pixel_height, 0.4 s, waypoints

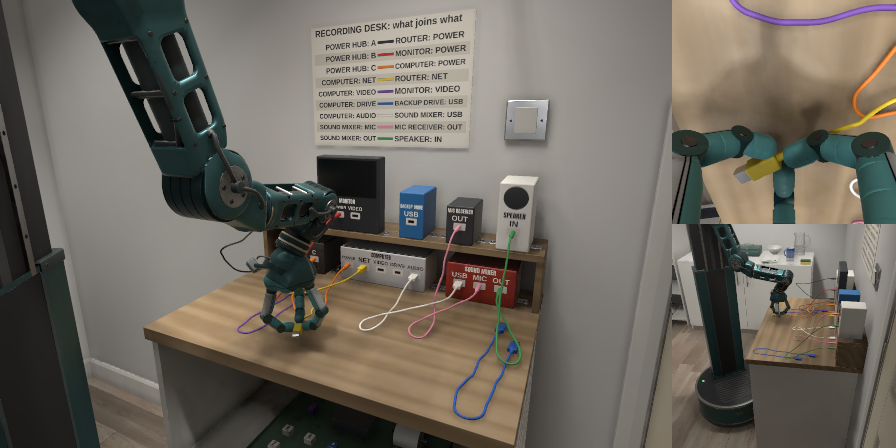R -78 403 748, 11 99 2, 88 -11 47, 11, tips 0 -16 137, 8 4 132, -15 8 138. Base. Camera 430, -1 26 97, 100 2 0

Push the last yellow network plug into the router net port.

R298313037513451487489t500507495i500500500m510494492 B500500500
